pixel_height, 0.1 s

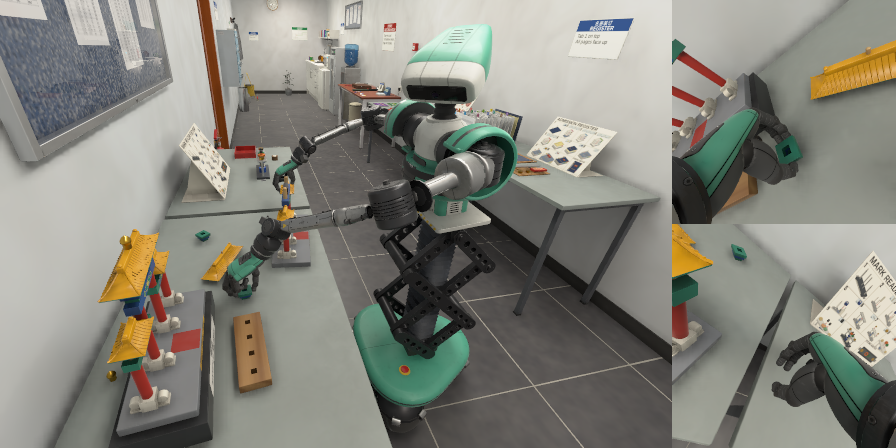R -209 589 1320, 0 100 0, -99 1 -13, 25, tips 15 27 124, 24 67 125, 7 66 125, -10 40 66, -21 39 59. L -250 642 721, 0 100 0, 94 0 34, 36, tips 15 -21 125, 24 -71 126, 7 -72 126, -10 -40 66, -22 -39 60. Base. Camera 672, 2 50 87, 100 -3 0

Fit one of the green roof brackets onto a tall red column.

R284189083500500500501t500500500i500499500m500500500r500500500l500500500 L243288029500500500485t501492498i499501498m500502498r500500498l501500498 B500500500
